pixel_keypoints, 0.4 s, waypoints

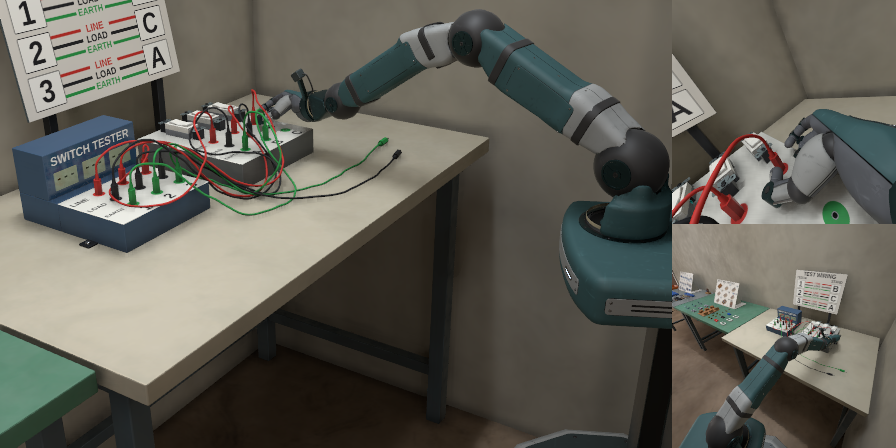R -175 -238 1903, -91 36 21, 4 -43 90, 23, tips 18 20 107, 17 71 108, 7 44 68. Base. Camera 667, -1 -90 -43

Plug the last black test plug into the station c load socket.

R498272480454323488454313484t499503499i499500500m500499505 B500500500
